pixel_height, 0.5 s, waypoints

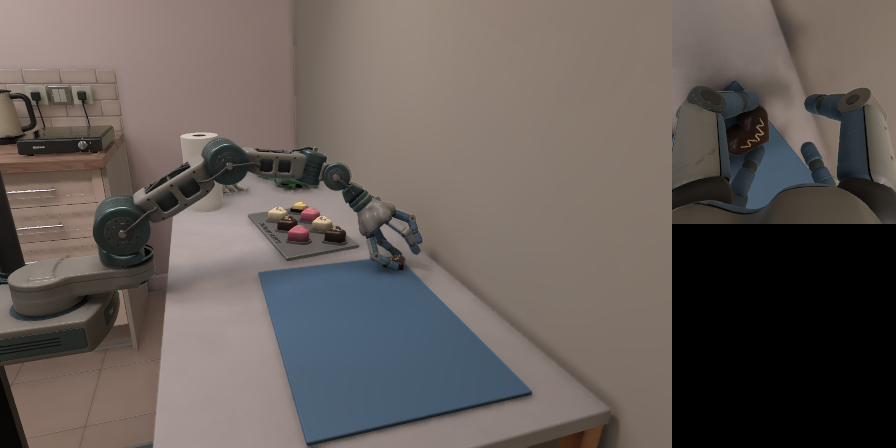R 186 467 1043, 68 71 -19, 30 -50 -81, 79, tips 0 -52 157, 46 0 157, 0 46 157, -51 0 157. Base. Camera 517, 0 35 94, 100 -1 0

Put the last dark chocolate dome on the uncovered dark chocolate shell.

R404243071500501500484t500504500i499500500m500499500r506500499 B500500500
